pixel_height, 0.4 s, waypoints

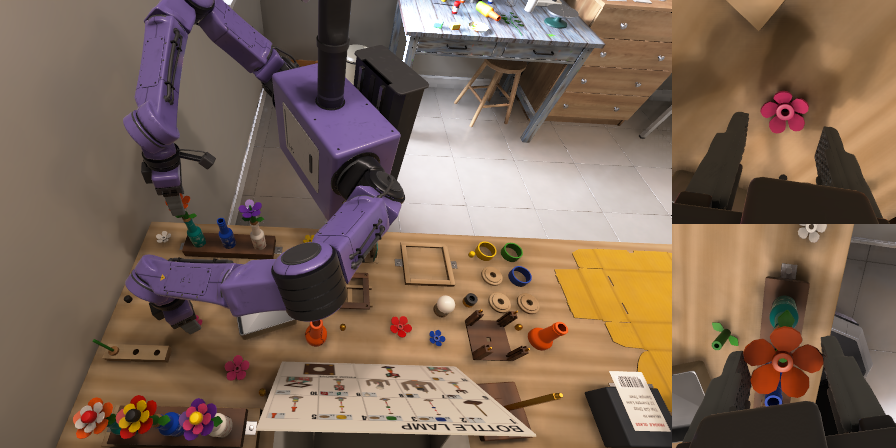R -345 620 495, -11 99 -3, -29 0 96, 54. L -307 780 268, 0 100 0, -52 0 85, 52. Base. Camera 833, 4 81 58, 100 -5 0

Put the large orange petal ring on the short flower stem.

R179204194500500500499 L191321027500499500500 B500500500
